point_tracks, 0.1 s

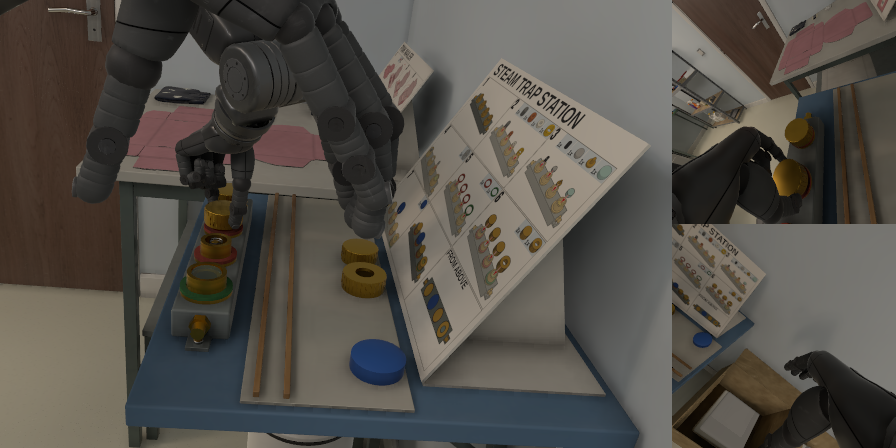R -48 -18 278, -11 90 41, 99 5 16, 96, tips 15 -12 123, 21 106 124, 4 106 125, -13 107 122, -28 104 102. L -146 -20 787, -11 90 42, 60 39 -69, 27, tips 15 -17 124, 16 -73 125, 7 -45 63, -10 -43 56, -22 -42 51. Base. Camera 386, 11 -91 -41
0: (242.7, -114.1, 0.229)
1: (95.5, 175.9, 0.269)
2: (354.2, 192.0, 0.287)
3: (0.015, -0.012, 0.123)
4: (0.021, 0.106, 0.124)
5: (0.004, 0.106, 0.125)
6: (-0.013, 0.107, 0.122)
7: (-0.028, 0.104, 0.102)
10: (225.0, 116.3, 0.737)
11: (230.7, 214.3, 0.771)
12: (213.3, 200.5, 0.803)
13: (0.015, -0.017, 0.124)
14: (0.016, -0.073, 0.125)
15: (0.007, -0.045, 0.063)
16: (-0.010, -0.043, 0.056)
17: (-0.022, -0.042, 0.051)
base: (0.000, 0.000, 0.000)

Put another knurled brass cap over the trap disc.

0: (243.0, -112.4, 0.229)
1: (95.9, 177.8, 0.269)
2: (354.8, 193.6, 0.287)
10: (224.6, 117.1, 0.737)
11: (220.8, 213.1, 0.773)
12: (220.9, 203.0, 0.801)
13: (0.016, -0.034, 0.121)
14: (0.017, -0.055, 0.121)
17: (-0.021, -0.041, 0.052)
